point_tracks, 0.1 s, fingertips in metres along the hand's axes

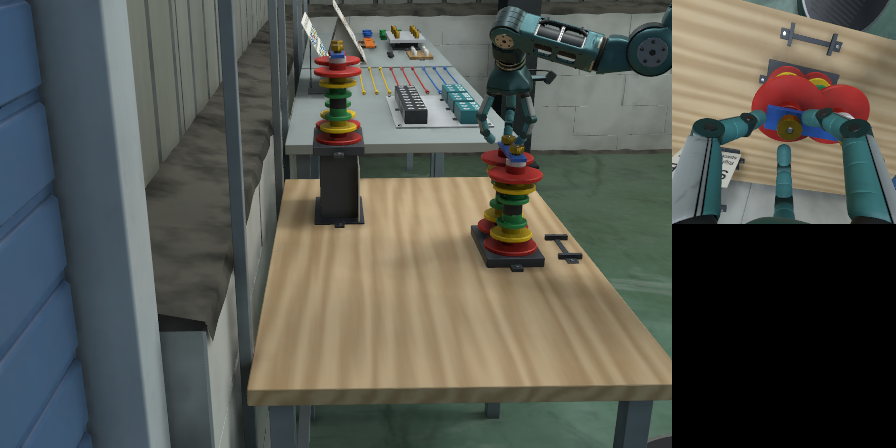R 362 -188 1676, 1 94 35, -31 34 -89, 48, tips 0 -32 152, 28 16 153, -28 16 153. Base. Camera 650, -1 -94 -35
0: (508.7, 78.3, 1.634)
1: (506.7, 131.0, 1.706)
2: (503.0, 138.6, 1.645)
3 thumb: (0.000, -0.032, 0.152)
4 index: (0.028, 0.016, 0.153)
5 middle: (-0.028, 0.016, 0.153)
base: (0.000, 0.000, 0.000)

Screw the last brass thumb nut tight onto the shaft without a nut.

0: (510.2, 78.5, 1.631)
1: (508.2, 131.6, 1.702)
2: (504.6, 138.7, 1.644)
3 thumb: (0.000, -0.030, 0.152)
4 index: (0.025, 0.014, 0.153)
5 middle: (-0.026, 0.015, 0.153)
base: (0.000, 0.000, -0.001)
